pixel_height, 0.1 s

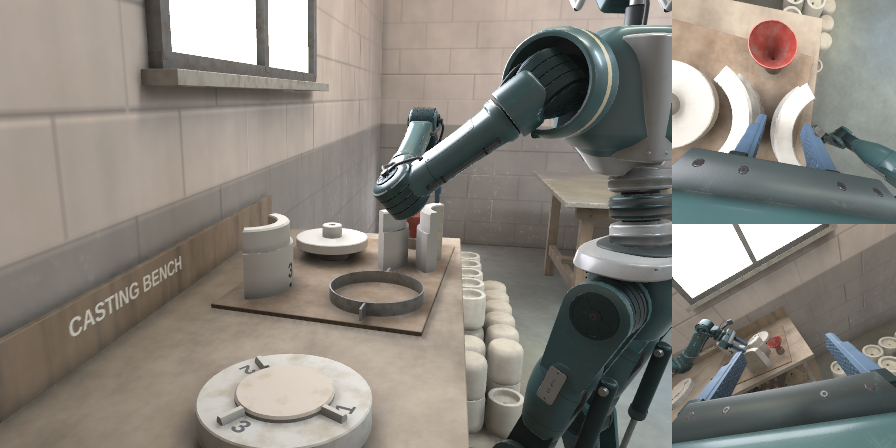R 698 49 1478, -92 22 33, 37 20 91, 110. L 227 249 1335, 12 92 38, 96 0 -29, 48. Base. Camera 434, 0 23 97, 100 -1 0

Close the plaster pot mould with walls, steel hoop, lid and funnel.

L425198180 B500500500
